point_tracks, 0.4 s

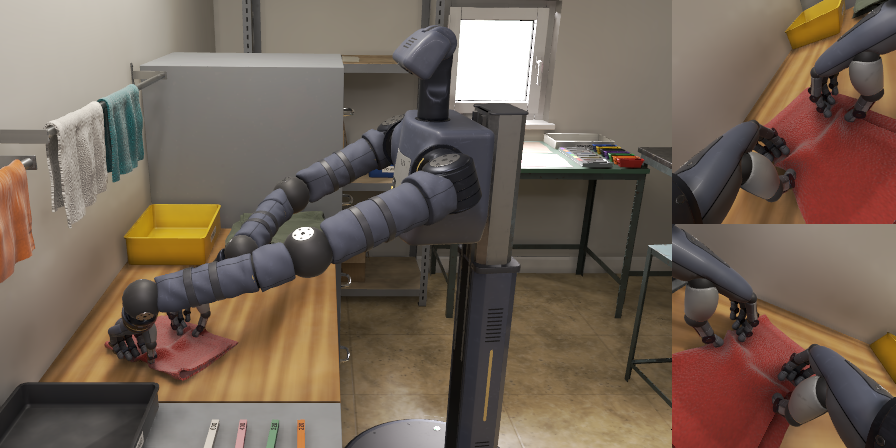R -326 238 1462, -10 98 18, -96 -14 25, 24, tips 16 31 122, 21 66 124, 4 75 124, -13 74 121, -28 74 109. L -392 273 1364, 9 88 46, 67 29 -68, 25, tips 16 -32 122, 21 -70 124, 4 -74 124, -12 -73 122, -28 -75 110. Base. Camera 731, 1 -94 -33
0: (191.5, 278.1, 1.441)
1: (197.1, 332.0, 1.457)
2: (179.3, 328.3, 1.468)
3: (0.016, 0.031, 0.122)
4: (0.021, 0.066, 0.124)
5: (0.004, 0.075, 0.124)
6: (-0.013, 0.074, 0.121)
7: (-0.028, 0.074, 0.109)
10: (132.6, 306.9, 1.308)
11: (151.1, 359.3, 1.348)
12: (140.7, 349.9, 1.379)
13: (0.016, -0.032, 0.122)
14: (0.021, -0.070, 0.124)
15: (0.004, -0.074, 0.124)
16: (-0.012, -0.073, 0.122)
17: (-0.028, -0.075, 0.110)
base: (0.000, 0.000, 0.000)

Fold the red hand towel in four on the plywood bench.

0: (191.0, 279.2, 1.442)
1: (192.5, 332.2, 1.460)
2: (183.2, 330.3, 1.466)
3: (0.016, 0.041, 0.121)
4: (0.021, 0.057, 0.123)
5: (0.004, 0.066, 0.124)
6: (-0.012, 0.063, 0.121)
7: (-0.028, 0.067, 0.109)
10: (132.7, 309.3, 1.309)
11: (148.4, 358.9, 1.358)
12: (143.8, 354.8, 1.371)
13: (0.016, -0.041, 0.120)
14: (0.021, -0.061, 0.123)
15: (0.004, -0.065, 0.123)
16: (-0.013, -0.065, 0.122)
17: (-0.028, -0.067, 0.110)
